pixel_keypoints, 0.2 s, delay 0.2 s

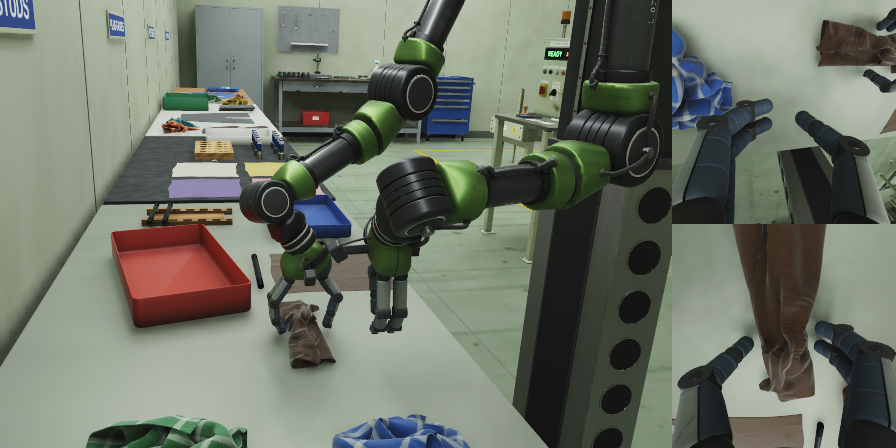R -58 176 1064, -5 96 28, -97 2 -23, 67, tips 0 -43 146, 12 42 147, -12 41 147. L 64 130 847, -7 87 48, -16 -48 86, 25, tips 0 21 146, 12 -20 146, -12 -20 147. Base. Camera 1316, 4 -96 -29

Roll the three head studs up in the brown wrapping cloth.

R468554501492644502441650501t500501500i500500500m500500500 L552526500t500500500i500500500m500500500 B500500500
